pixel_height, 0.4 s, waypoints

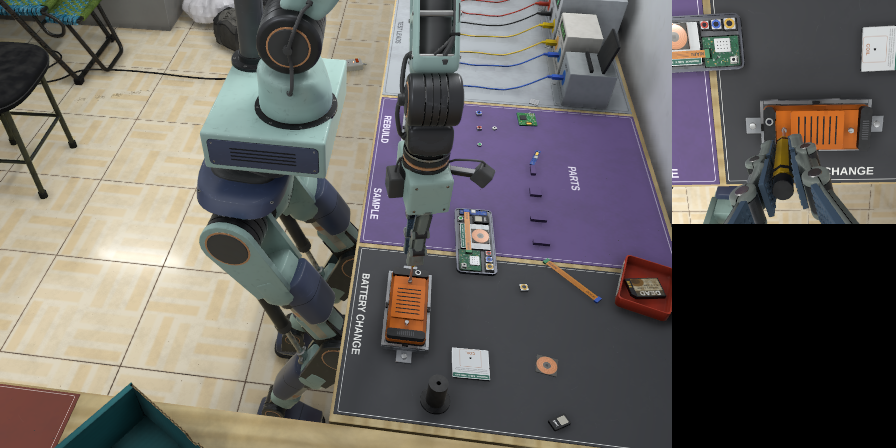R 121 748 676, 0 100 0, 11 0 -99, 13. Base. Camera 856, 0 72 70, 100 0 0

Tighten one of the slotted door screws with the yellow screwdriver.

R413249104500549501487 B500500500
